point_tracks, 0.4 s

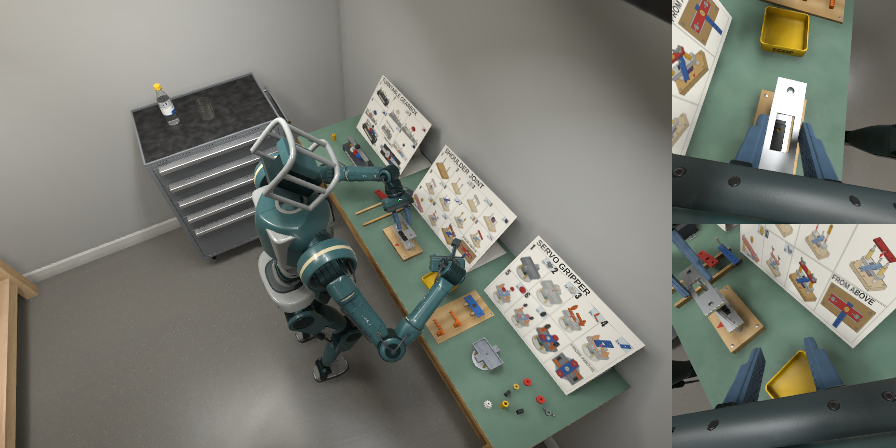R 383 121 1482, 9 -15 98, 100 3 -9, 45. L 266 0 1603, 32 90 29, -90 38 -21, 35. Base. Camera 1427, -6 -60 -80
0: (447.1, 264.9, 1.364)
1: (432.1, 256.2, 1.485)
2: (450.5, 257.0, 1.479)
10: (394.8, 194.7, 1.569)
11: (397.1, 225.8, 1.597)
12: (409.3, 220.4, 1.609)
base: (0.000, 0.000, 0.000)

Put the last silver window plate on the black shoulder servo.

0: (447.1, 264.9, 1.364)
1: (432.1, 256.2, 1.485)
2: (450.5, 256.9, 1.479)
10: (394.7, 195.5, 1.572)
11: (400.9, 224.8, 1.604)
12: (405.3, 222.9, 1.609)
